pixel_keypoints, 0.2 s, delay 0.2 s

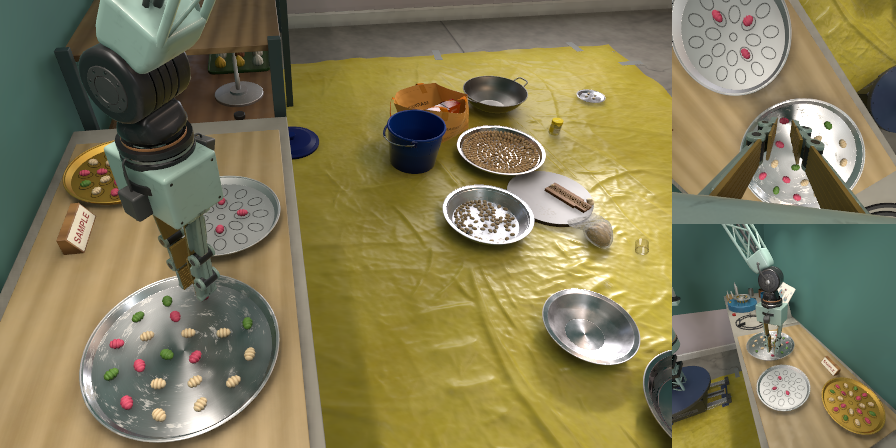R -216 84 780, 0 73 68, 80 41 -44, 27. Camera 658, 0 -73 -68

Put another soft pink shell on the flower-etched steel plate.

R346512523352584520372605521
